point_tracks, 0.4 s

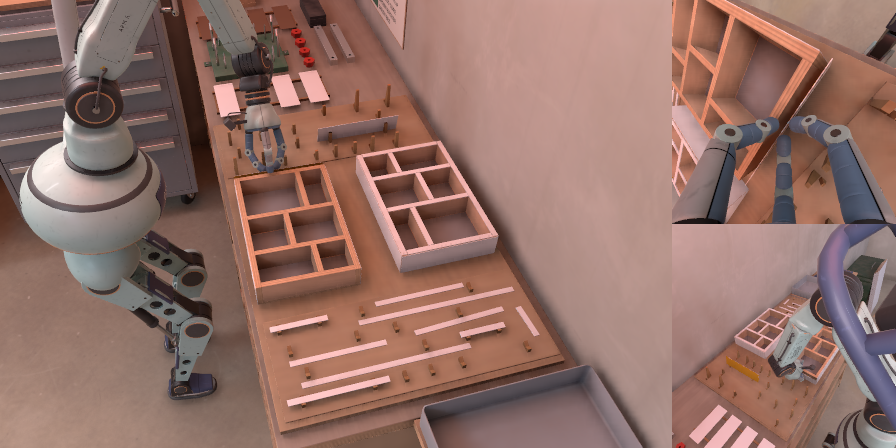R -161 -139 1537, 14 97 20, -19 -17 97, 15, tips 0 -15 147, 13 8 147, -14 8 147. Base. Camera 1079, 0 -70 -72
0: (259.9, 115.6, 1.513)
1: (268.9, 166.1, 1.520)
2: (267.6, 164.9, 1.554)
3: (0.000, -0.015, 0.147)
4: (0.013, 0.008, 0.147)
5: (-0.014, 0.008, 0.147)
base: (0.000, 0.000, 0.000)

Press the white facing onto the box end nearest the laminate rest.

0: (260.2, 119.8, 1.514)
1: (269.5, 170.2, 1.520)
2: (267.5, 169.1, 1.554)
3: (0.000, -0.016, 0.147)
4: (0.014, 0.008, 0.147)
